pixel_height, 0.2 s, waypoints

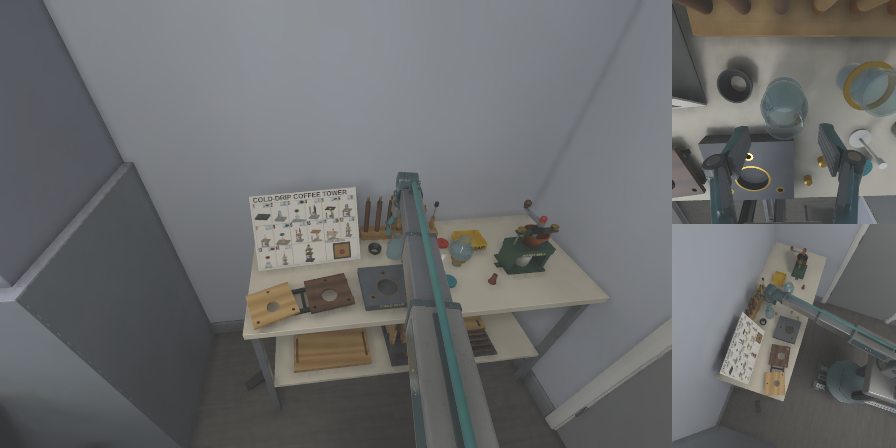R 250 785 902, 0 100 0, 99 0 11, 71. Camera 921, 0 64 77, 100 0 0

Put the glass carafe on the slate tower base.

R397230132
